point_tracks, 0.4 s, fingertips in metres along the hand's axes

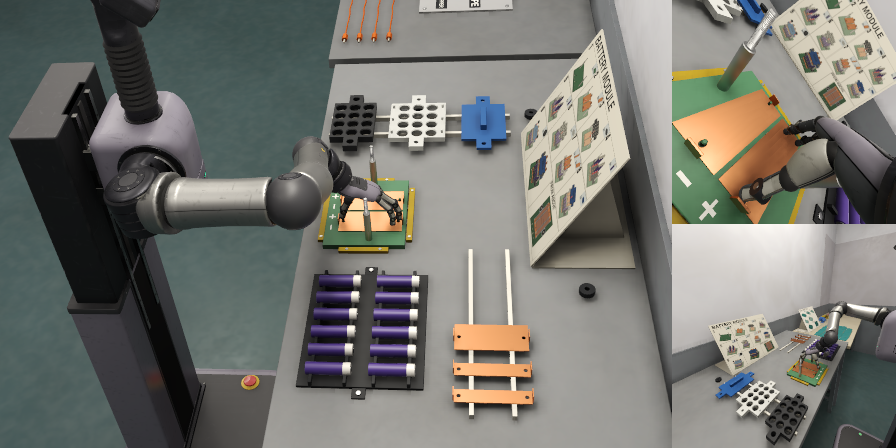R 63 -15 1857, 8 74 66, 100 -8 -4, 81, tips 23 -11 103, 18 88 104, 4 103 102, -10 89 102. Base. Camera 1263, -9 -74 -67
0: (362.6, 169.0, 1.777)
1: (341.5, 217.3, 1.859)
2: (391.2, 213.5, 1.855)
3 thumb: (0.023, -0.011, 0.103)
4 index: (0.018, 0.088, 0.104)
5 middle: (0.004, 0.103, 0.102)
6 ring: (-0.010, 0.089, 0.102)
base: (0.000, 0.000, 0.000)

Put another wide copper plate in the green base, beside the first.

0: (362.4, 168.5, 1.778)
1: (341.5, 217.0, 1.859)
2: (391.1, 213.2, 1.855)
3 thumb: (0.029, -0.022, 0.098)
5 middle: (0.001, 0.096, 0.105)
